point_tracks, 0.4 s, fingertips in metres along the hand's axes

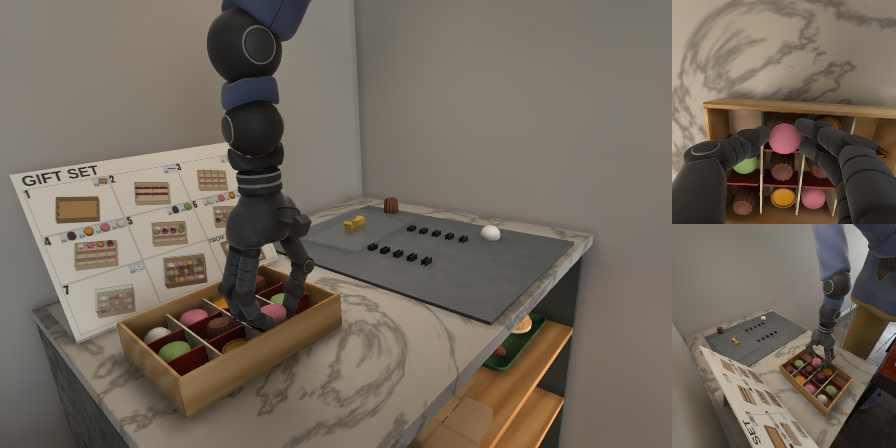R -92 125 620, 6 95 31, -70 26 -67, 34, tips 0 -29 177, 15 23 178, -15 30 179. Base. Camera 1225, -6 -95 -30
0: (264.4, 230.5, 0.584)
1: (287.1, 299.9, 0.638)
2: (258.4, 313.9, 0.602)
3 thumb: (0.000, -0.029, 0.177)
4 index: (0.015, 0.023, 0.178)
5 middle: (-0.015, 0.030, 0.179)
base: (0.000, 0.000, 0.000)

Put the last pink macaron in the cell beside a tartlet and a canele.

0: (264.1, 227.8, 0.582)
1: (292.1, 295.1, 0.643)
2: (252.2, 314.4, 0.594)
3 thumb: (0.000, -0.043, 0.176)
4 index: (0.015, 0.041, 0.178)
5 middle: (-0.015, 0.043, 0.178)
